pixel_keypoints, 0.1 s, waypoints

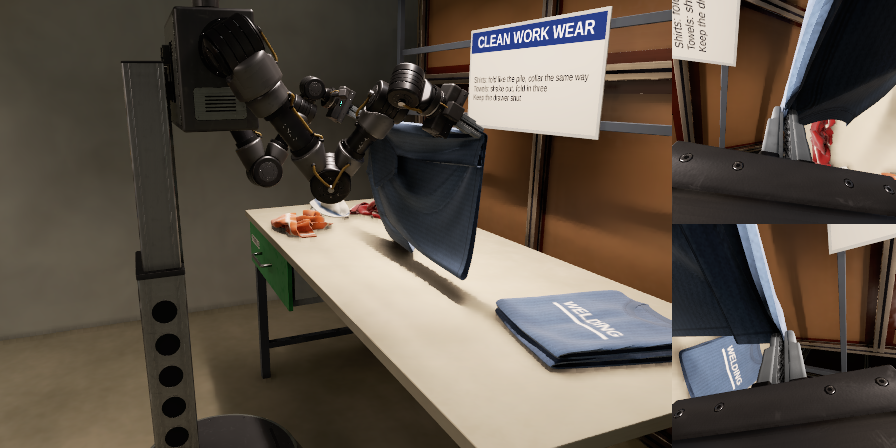R 321 -213 1230, 83 39 41, 44 -90 -5, 4. L 95 -356 1811, 82 39 41, -44 90 4, 4. Base. Camera 1340, -1 -97 -24

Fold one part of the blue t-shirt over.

R600295492640332492642321491 L498297494527321494530316494 B500500500
